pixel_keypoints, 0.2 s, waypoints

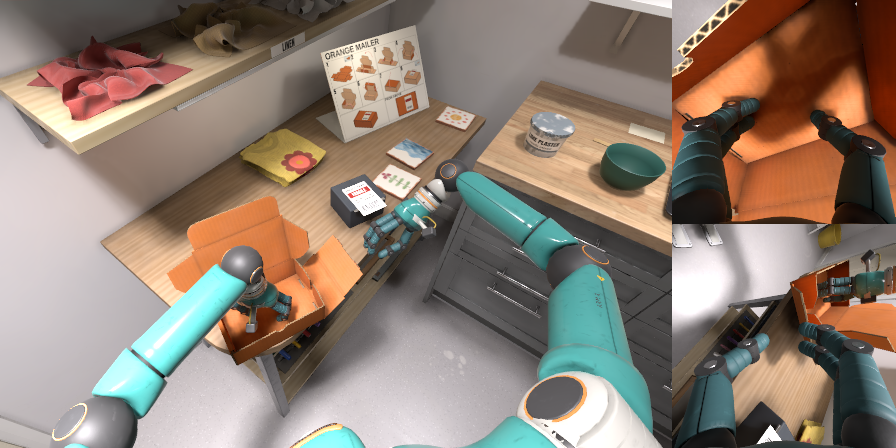R 97 59 840, -66 70 25, -66 -39 -65, 32, tips 0 -25 146, 12 24 147, -12 24 146. L -164 203 828, 0 55 83, -100 -2 2, 59, tips 0 38 146, 12 -34 146, -12 -41 147. Base. Camera 1582, 2 -65 -76

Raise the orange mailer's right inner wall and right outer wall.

R575464478546530480528508485t500494500i500506500m500506500 L418604512410634510446635510t500502500i500502501m500499500 B500500500
